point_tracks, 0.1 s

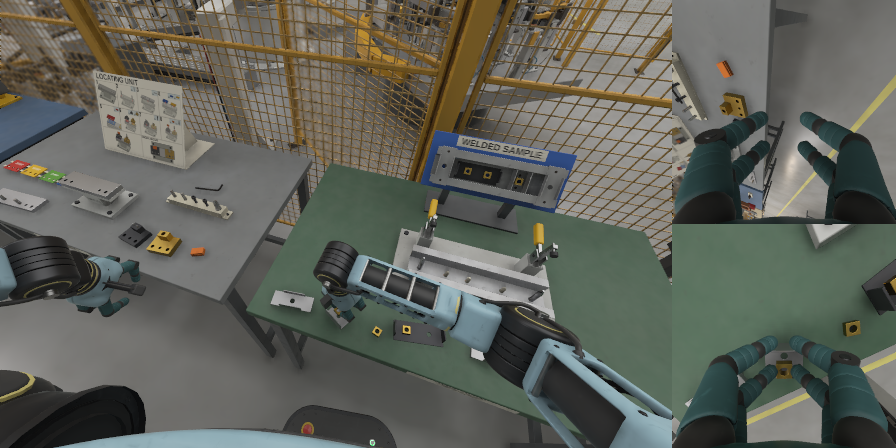R 20 198 654, 9 56 82, 67 58 -47, 11, tips 19 -14 131, 19 13 131, -19 15 132, -19 -15 132. L -455 134 554, -26 34 90, -19 90 -39, 32, tips 19 24 131, 19 -24 131, -19 -24 131, -19 24 131. Base. Camera 1505, 0 -63 -78
0: (339.7, 284.8, 0.555)
1: (339.0, 298.2, 0.661)
2: (347.6, 307.2, 0.647)
3: (0.019, -0.014, 0.131)
4: (0.019, 0.013, 0.131)
5: (-0.019, 0.015, 0.132)
6: (-0.019, -0.015, 0.132)
10: (84.4, 278.1, 0.446)
11: (112.3, 299.2, 0.544)
12: (124.9, 274.5, 0.565)
13: (0.019, 0.024, 0.131)
14: (0.019, -0.024, 0.131)
15: (-0.019, -0.024, 0.131)
16: (-0.019, 0.024, 0.131)
base: (0.000, 0.000, 0.000)

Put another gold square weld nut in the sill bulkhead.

0: (339.1, 288.2, 0.565)
1: (339.0, 300.5, 0.672)
2: (347.6, 309.6, 0.657)
4: (0.019, 0.014, 0.131)
5: (-0.019, 0.001, 0.127)
6: (-0.019, -0.002, 0.126)
10: (84.5, 278.2, 0.446)
11: (112.3, 299.2, 0.544)
12: (125.0, 274.5, 0.564)
15: (-0.019, -0.023, 0.131)
16: (-0.019, 0.024, 0.130)
base: (0.000, 0.000, 0.001)
